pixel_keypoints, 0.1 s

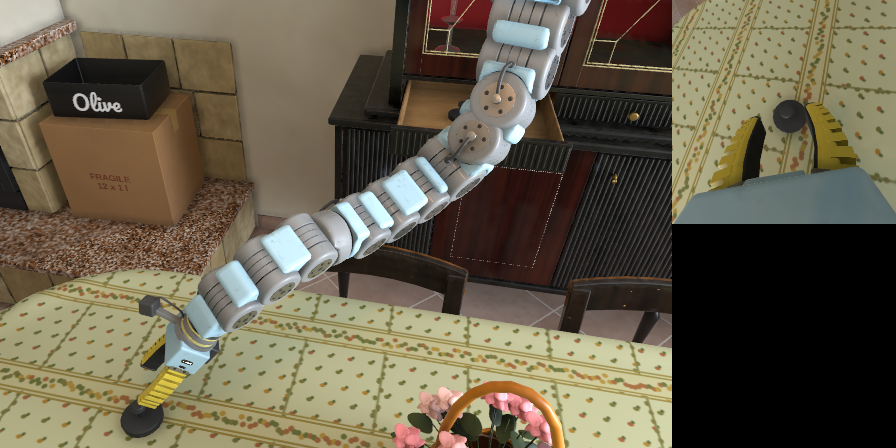R -307 258 828, -67 67 32, -22 -59 78, 54. Base. Camera 810, 1 -80 -61

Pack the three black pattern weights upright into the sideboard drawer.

R354672503310764505313710500 B500500500
